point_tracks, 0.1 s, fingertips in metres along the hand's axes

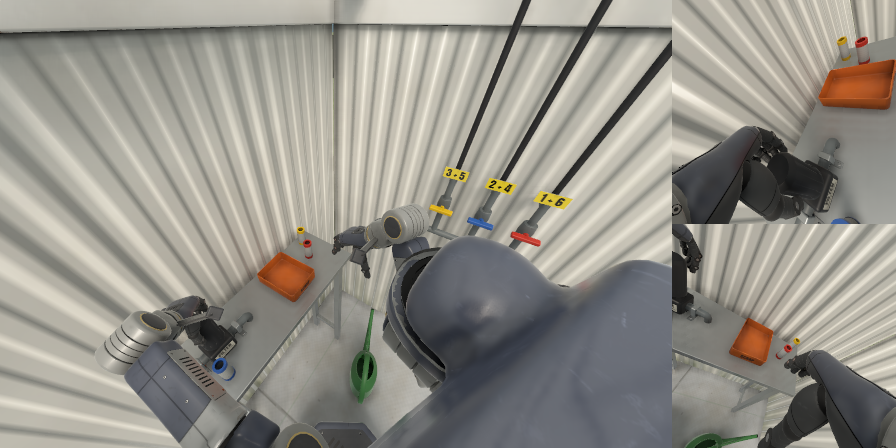R 41 104 618, 0 74 67, -70 -48 53, 96, tips 15 -12 123, 21 106 124, 4 106 125, -13 107 122, -28 104 102. L -339 258 568, -1 74 68, 37 63 -68, 63, tips 15 -8 124, 21 -86 126, 4 -86 126, -13 -86 122, -27 -87 109. Base. Camera 723, 0 -74 -68
0: (351.9, 229.3, 0.537)
1: (366.0, 273.1, 0.588)
2: (335.0, 249.2, 0.649)
3 thumb: (0.015, -0.012, 0.123)
4 index: (0.021, 0.106, 0.124)
5 middle: (0.004, 0.106, 0.125)
6 ring: (-0.013, 0.107, 0.122)
7 little: (-0.028, 0.104, 0.102)
10: (179.2, 301.2, 0.487)
11: (200.6, 341.0, 0.540)
12: (201.7, 310.3, 0.596)
13 thumb: (0.015, -0.008, 0.124)
14 index: (0.021, -0.086, 0.126)
15 middle: (0.004, -0.086, 0.126)
16 ring: (-0.013, -0.086, 0.122)
17 little: (-0.027, -0.087, 0.109)
base: (0.000, 0.000, 0.000)

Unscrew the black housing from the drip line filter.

0: (351.8, 229.2, 0.538)
1: (365.9, 273.1, 0.588)
2: (334.9, 249.1, 0.649)
10: (179.2, 301.7, 0.488)
11: (191.8, 342.7, 0.539)
12: (210.2, 309.7, 0.600)
15 middle: (0.004, -0.086, 0.125)
17 little: (-0.027, -0.088, 0.109)
